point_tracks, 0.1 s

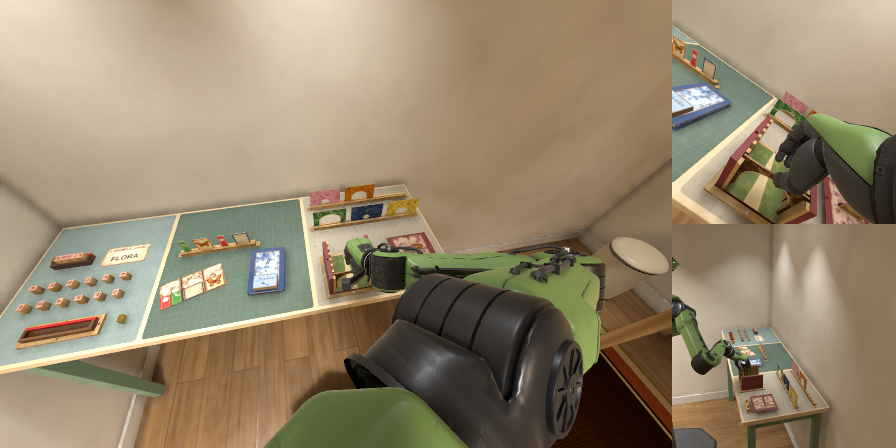R 47 117 677, -7 57 82, -24 -81 54, 14, tips 15 32 124, 24 61 125, 6 62 125, -10 40 66. Base. Head -43 49. Camera 705, 0 -66 -76
0: (358.4, 243.4, 0.579)
1: (353.6, 270.2, 0.668)
2: (350.2, 259.2, 0.686)
3: (0.015, 0.032, 0.124)
4: (0.024, 0.061, 0.125)
5: (0.006, 0.062, 0.125)
6: (-0.010, 0.040, 0.066)
base: (0.000, 0.000, 0.000)
head: (-0.754, 0.856)

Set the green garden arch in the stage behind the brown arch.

0: (357.9, 232.1, 0.584)
1: (351.6, 259.5, 0.675)
2: (347.8, 247.4, 0.694)
3: (0.015, 0.030, 0.124)
4: (0.024, 0.063, 0.125)
5: (0.007, 0.063, 0.125)
base: (0.000, 0.000, 0.001)
